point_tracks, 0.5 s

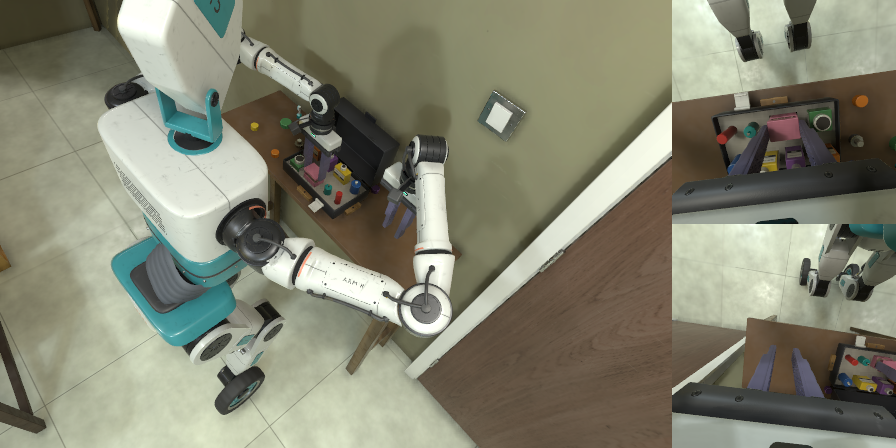R 141 8 985, -14 57 81, -66 -66 35, 30. L -64 -164 1227, -14 58 80, -66 -66 36, 55. Base. Camera 980, 14 -57 -81
0: (406.7, 195.6, 0.888)
1: (400.1, 233.3, 0.976)
2: (385.6, 219.7, 0.994)
10: (318.0, 139.2, 1.130)
11: (306.1, 161.3, 1.240)
12: (322.0, 176.3, 1.213)
base: (0.000, 0.000, 0.000)

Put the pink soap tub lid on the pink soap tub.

0: (406.8, 195.6, 0.888)
1: (400.1, 233.2, 0.976)
2: (385.6, 219.7, 0.994)
10: (317.5, 142.9, 1.141)
11: (306.7, 165.2, 1.250)
12: (320.2, 178.3, 1.226)
